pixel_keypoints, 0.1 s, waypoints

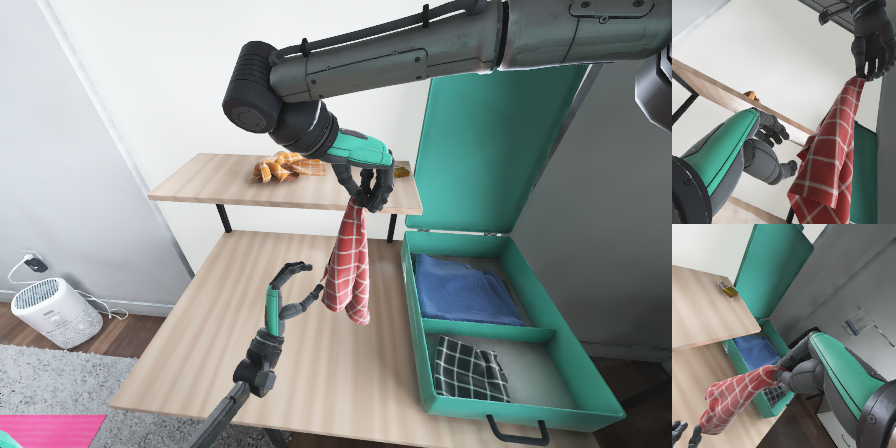R 44 -42 411, 17 72 67, 88 -42 22, 0, tips 16 44 124, 23 52 126, 4 48 125, -13 47 122, -27 49 109. L -53 121 565, 80 -46 38, 49 87 3, 35, tips 15 -22 124, 21 -71 125, 4 -72 125, -13 -72 122, -28 -74 109. Base. Head 6 37. Camera 676, 0 -78 -63

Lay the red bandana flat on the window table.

R517351500521464500531456500t503529485i496480491m500493496r500500500 L430620498484587498474559500t500500500m500500500r500501500l500500500 B500499500 E500501
